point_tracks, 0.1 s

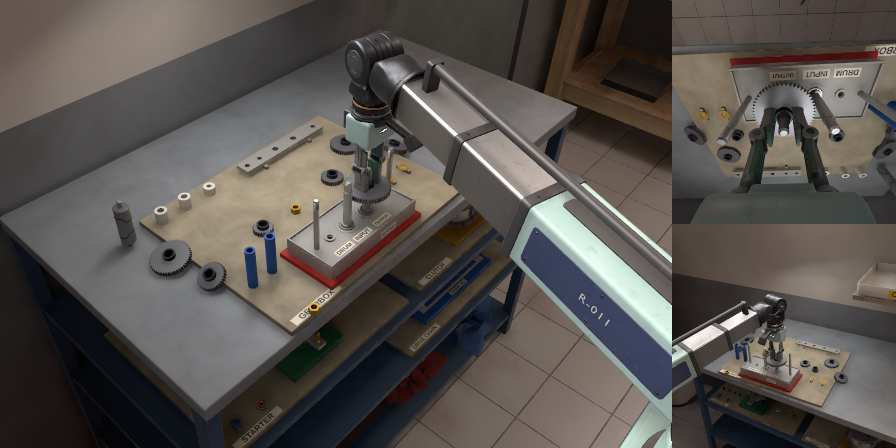R 56 -81 1149, -1 75 66, -66 49 -57, 22. Base. Camera 826, 1 -75 -66
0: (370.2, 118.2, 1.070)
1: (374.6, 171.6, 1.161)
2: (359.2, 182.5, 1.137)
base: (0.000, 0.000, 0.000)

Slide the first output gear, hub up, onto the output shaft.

0: (369.4, 135.2, 1.092)
1: (371.9, 187.6, 1.180)
2: (360.4, 195.9, 1.162)
